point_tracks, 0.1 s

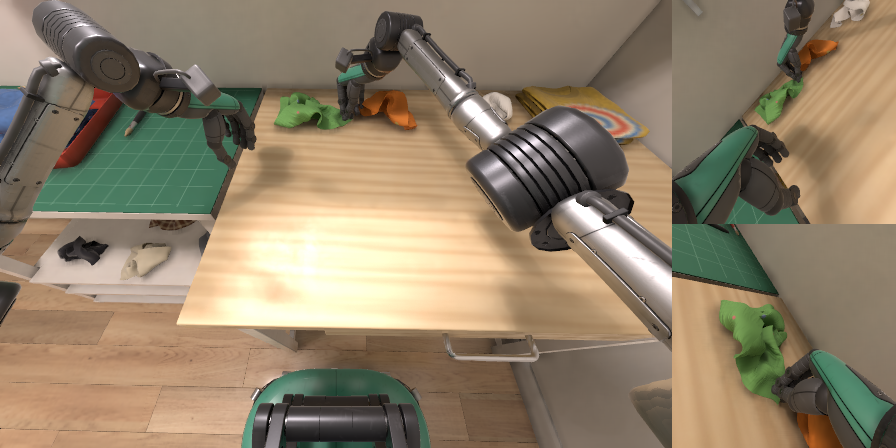R 34 -286 588, 0 55 84, -57 -69 45, 0, tips 17 52 122, 25 50 126, 7 47 125, -12 47 122, -28 49 109. L -185 -138 429, 1 56 83, -35 78 -52, 42, tips 15 -18 124, 21 -75 125, 4 -75 125, -12 -76 121, -28 -78 110. Base. Head 0 38. Camera 345, 0 -56 -83
0: (350.9, 61.6, 0.488)
1: (350.2, 116.0, 0.584)
2: (345.7, 112.4, 0.593)
3: (0.017, 0.052, 0.122)
4: (0.025, 0.050, 0.126)
5: (0.007, 0.047, 0.125)
6: (-0.012, 0.047, 0.122)
7: (-0.028, 0.049, 0.109)
10: (208.4, 84.1, 0.329)
11: (228.7, 161.5, 0.413)
12: (247.2, 141.6, 0.445)
13: (0.015, -0.018, 0.124)
14: (0.021, -0.075, 0.125)
15: (0.004, -0.075, 0.125)
16: (-0.012, -0.076, 0.121)
17: (-0.028, -0.078, 0.110)
base: (0.000, 0.000, 0.000)
head: (0.001, 0.662)

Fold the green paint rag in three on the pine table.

0: (350.8, 56.3, 0.474)
1: (349.9, 112.5, 0.571)
2: (345.3, 108.8, 0.580)
3: (0.019, 0.075, 0.109)
4: (0.019, 0.034, 0.118)
5: (0.005, 0.039, 0.120)
7: (-0.028, 0.050, 0.109)
10: (208.6, 84.2, 0.330)
11: (228.8, 161.5, 0.413)
12: (247.2, 141.7, 0.446)
15: (0.004, -0.074, 0.125)
